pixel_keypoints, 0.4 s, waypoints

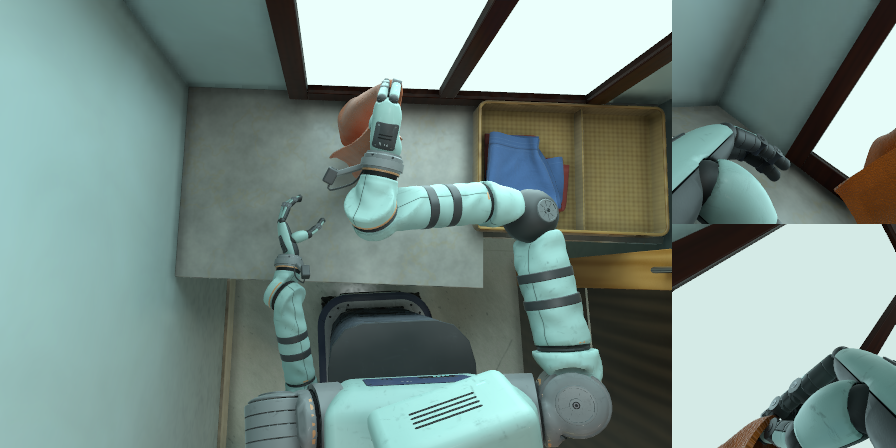R 83 -217 774, 17 -79 59, 10 -58 -81, 0, tips 13 32 105, 18 41 105, 4 38 105. L -61 -30 1120, 67 -66 34, 72 69 -8, 60, tips 12 -3 104, 17 -76 105, 4 -76 106. Base. Camera 1989, 0 -11 -99

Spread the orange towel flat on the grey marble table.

R543371500550301500553285500t504535480i497477486m501489493 L435532500486499500459459500t500500500i500500500m500500500 B500500500
